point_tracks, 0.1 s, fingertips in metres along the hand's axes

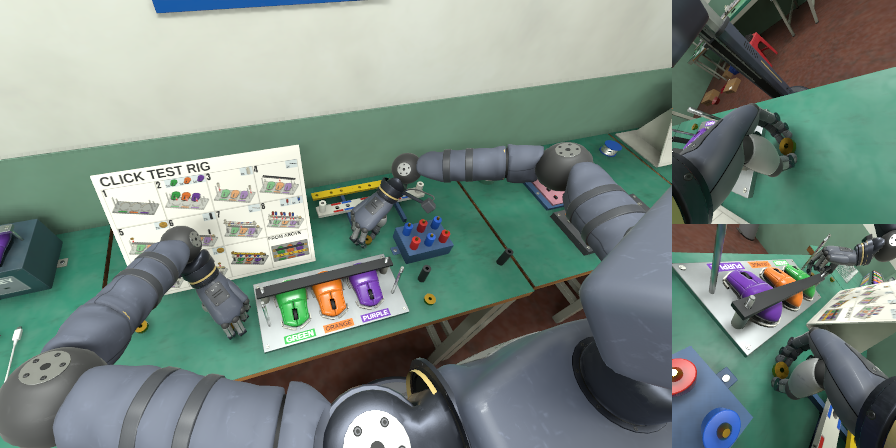R 85 41 887, -5 60 80, -81 45 -38, 22, tips 15 28 125, 24 65 125, 7 65 126, -10 41 66, -21 39 59. L -239 225 729, -5 60 80, -72 -57 39, 23, tips 15 -27 125, 24 -65 125, 6 -64 126, -10 -40 66, -21 -39 60. Base. Camera 742, 5 -61 -79
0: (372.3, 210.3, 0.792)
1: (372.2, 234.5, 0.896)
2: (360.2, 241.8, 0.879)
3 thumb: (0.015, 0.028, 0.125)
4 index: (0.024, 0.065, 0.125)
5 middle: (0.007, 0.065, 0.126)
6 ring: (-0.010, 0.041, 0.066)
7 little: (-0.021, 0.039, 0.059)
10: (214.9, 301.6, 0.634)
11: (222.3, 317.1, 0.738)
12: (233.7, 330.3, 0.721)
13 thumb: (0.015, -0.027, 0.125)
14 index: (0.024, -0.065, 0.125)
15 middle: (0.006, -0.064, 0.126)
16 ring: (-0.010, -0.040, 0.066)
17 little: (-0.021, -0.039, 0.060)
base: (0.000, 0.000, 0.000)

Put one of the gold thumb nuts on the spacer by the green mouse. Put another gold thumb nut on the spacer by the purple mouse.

0: (372.2, 210.5, 0.793)
1: (370.0, 236.0, 0.894)
2: (362.3, 240.7, 0.883)
3 thumb: (0.015, 0.029, 0.124)
4 index: (0.024, 0.060, 0.125)
5 middle: (0.007, 0.065, 0.125)
6 ring: (-0.010, 0.040, 0.065)
10: (214.8, 301.5, 0.634)
11: (222.6, 317.5, 0.738)
12: (233.3, 329.9, 0.722)
13 thumb: (0.015, -0.028, 0.125)
14 index: (0.024, -0.061, 0.125)
15 middle: (0.006, -0.065, 0.124)
